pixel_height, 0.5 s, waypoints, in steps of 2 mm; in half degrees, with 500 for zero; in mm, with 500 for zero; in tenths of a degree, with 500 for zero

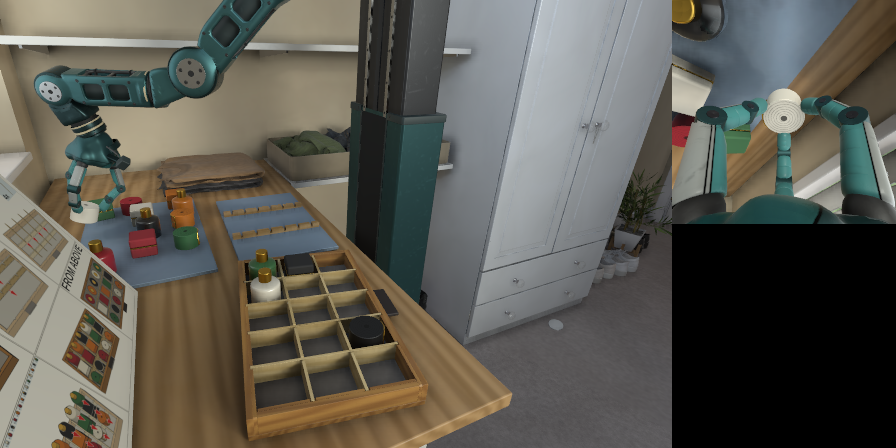R -537 327 785, -27 95 -18, -79 -32 -52, 46, tips 0 -31 152, 27 16 152, -28 16 152. Base. Camera 1179, 1 42 91, 100 -3 0

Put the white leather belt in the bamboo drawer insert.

R082205427495535511485t500511497i489493496m513491496 B500500500
